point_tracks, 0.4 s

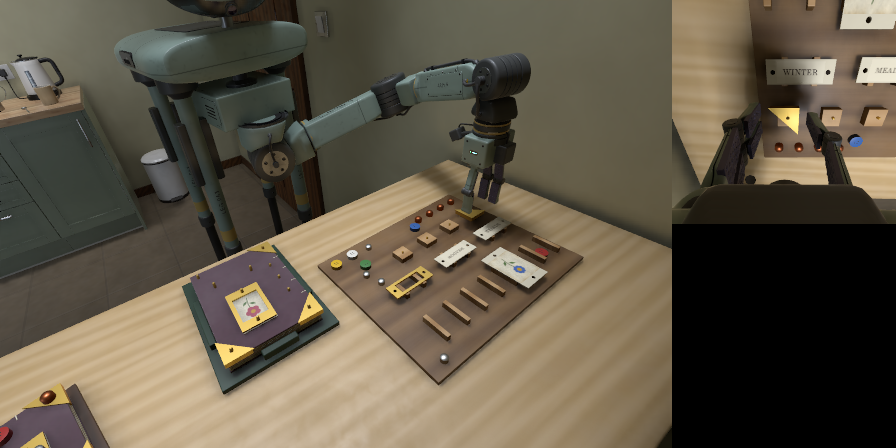R 303 -53 721, 9 81 59, -82 40 -42, 58. Base. Camera 1324, -10 -81 -58
0: (486.8, 145.1, 0.651)
1: (488.8, 191.4, 0.738)
2: (465.2, 204.9, 0.705)
base: (0.000, 0.000, 0.000)

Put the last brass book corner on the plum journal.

0: (485.2, 151.7, 0.661)
1: (487.4, 196.7, 0.747)
2: (464.1, 210.2, 0.715)
